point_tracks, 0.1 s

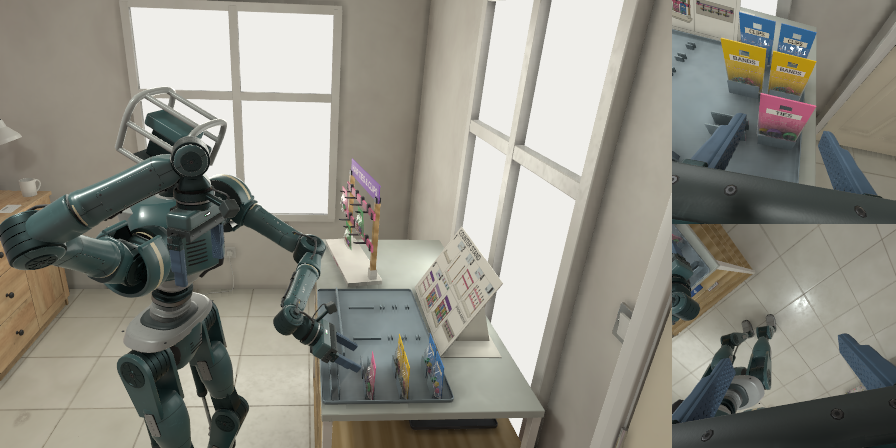R -255 77 895, -3 92 38, -32 35 -88, 110. L 47 352 1266, 81 52 27, 6 39 -92, 78. Base. Camera 933, 3 -92 -38
0: (194.2, 204.2, 0.850)
1: (218.1, 250.2, 0.952)
2: (178.6, 279.9, 0.838)
10: (315.9, 334.8, 1.233)
11: (354.6, 367.7, 1.222)
12: (351.1, 344.0, 1.311)
base: (0.000, 0.000, 0.000)

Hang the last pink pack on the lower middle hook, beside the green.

0: (194.3, 204.1, 0.850)
1: (218.1, 250.2, 0.953)
2: (178.6, 279.9, 0.838)
10: (316.2, 335.3, 1.233)
11: (354.9, 368.3, 1.220)
12: (351.5, 344.6, 1.310)
